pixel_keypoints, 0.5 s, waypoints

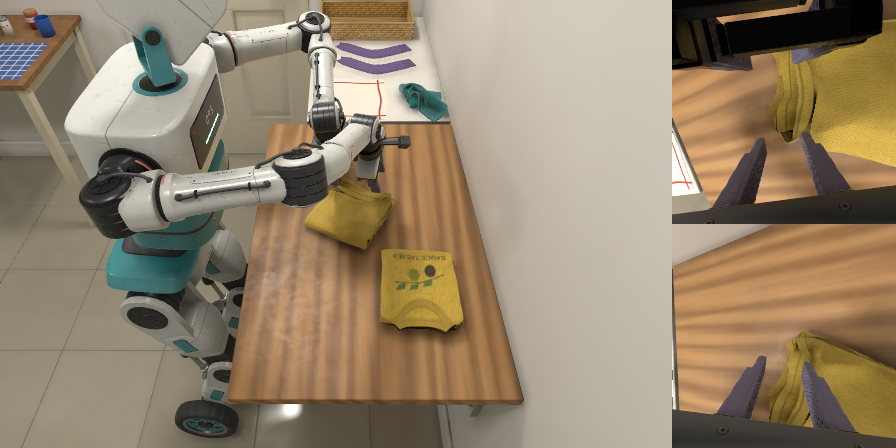R 112 -121 1300, 20 34 92, -21 93 -30, 50. L 2 -141 1321, 10 37 92, -22 91 -34, 50. Base. Camera 956, 0 -68 -74

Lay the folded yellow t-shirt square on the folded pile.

R529397479540417478534447478 L486385479492437479498408478 B500500500
